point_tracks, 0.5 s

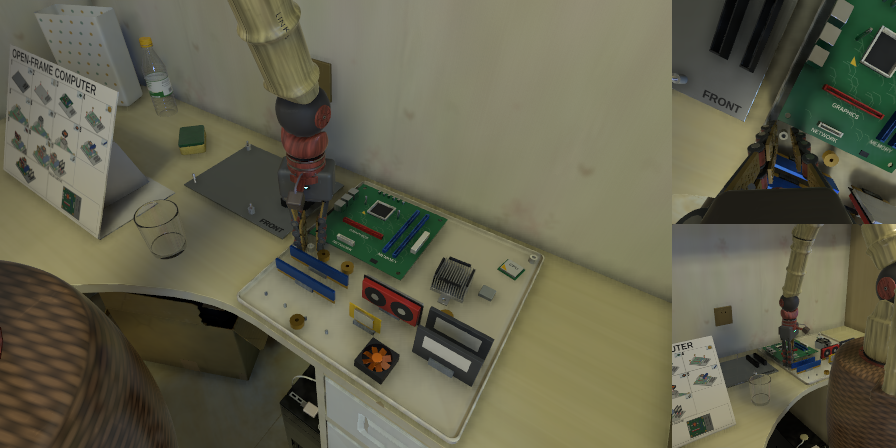R -49 33 803, 0 74 68, 99 8 -9, 20. Base. Camera 1379, 0 -73 -68
0: (307.1, 191.1, 0.722)
1: (299.8, 238.8, 0.805)
2: (320.3, 240.5, 0.801)
base: (0.000, 0.000, 0.000)

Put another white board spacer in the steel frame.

0: (307.0, 191.9, 0.722)
1: (303.1, 239.7, 0.805)
2: (317.2, 240.9, 0.802)
